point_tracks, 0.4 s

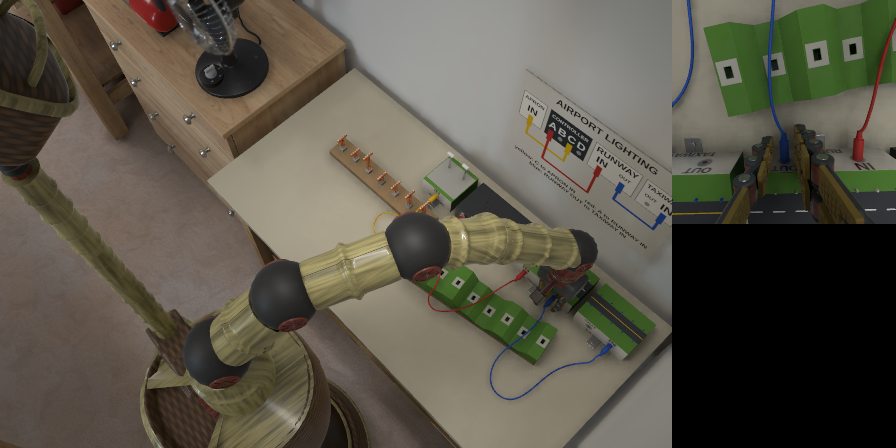R 494 178 1577, 9 45 89, -67 -63 39, 24. Base. Camera 1571, -8 -45 -89
0: (558.5, 280.1, 1.471)
1: (555.9, 306.2, 1.569)
2: (540.7, 293.3, 1.586)
base: (0.000, 0.000, 0.000)

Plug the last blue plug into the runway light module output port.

0: (550.9, 282.0, 1.405)
1: (548.5, 309.1, 1.503)
2: (532.8, 295.6, 1.520)
